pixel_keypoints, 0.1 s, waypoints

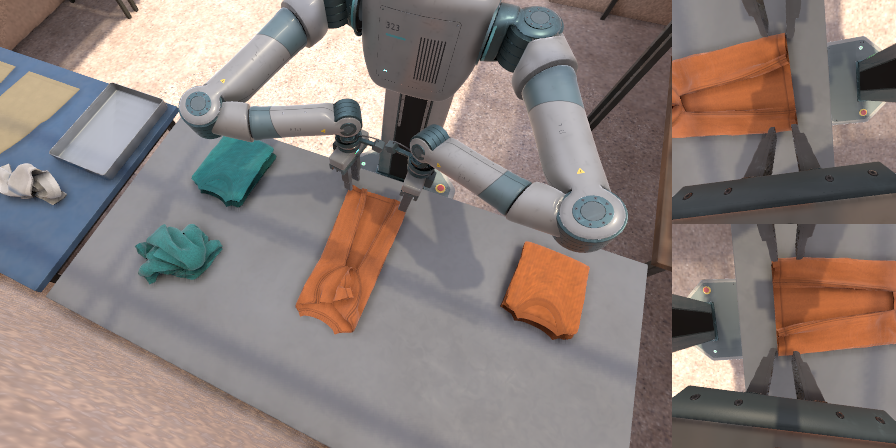R 49 -131 1065, 9 48 87, -56 75 -36, 30. L 203 -64 1023, -4 46 89, 38 -81 44, 28. Base. Camera 979, -6 -40 -91

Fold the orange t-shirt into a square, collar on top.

R514400511519428510512446508 L576430513569455512564474513 B500500500
